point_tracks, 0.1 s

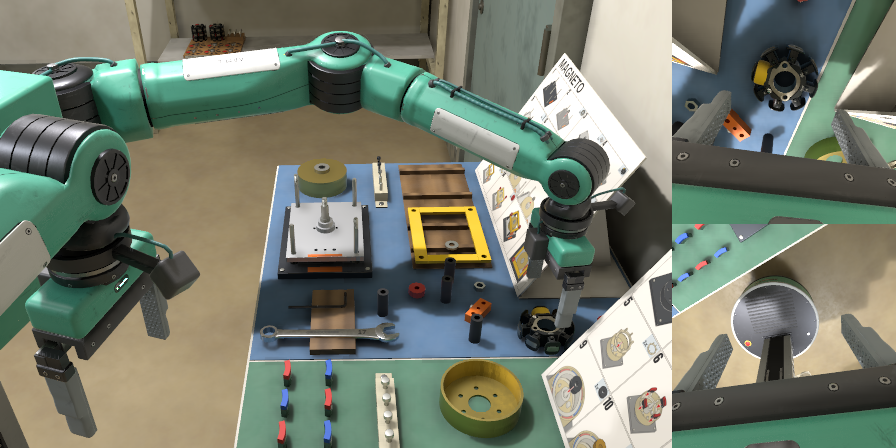R -192 131 606, 2 82 57, -31 54 -78, 110. L 314 103 1000, 1 83 56, 13 56 -82, 102. Base. Camera 731, -2 -82 -57
0: (91.0, 263.6, 0.538)
1: (158.7, 321.9, 0.656)
2: (76.7, 425.6, 0.555)
10: (561.8, 226.2, 0.933)
11: (564.0, 320.7, 0.950)
12: (532.2, 267.7, 1.050)
base: (0.000, 0.000, 0.000)

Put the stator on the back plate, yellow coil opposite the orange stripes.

0: (90.8, 263.4, 0.538)
1: (158.5, 321.6, 0.657)
2: (76.5, 425.3, 0.555)
10: (565.2, 235.7, 0.938)
11: (568.2, 329.5, 0.956)
12: (536.1, 275.9, 1.056)
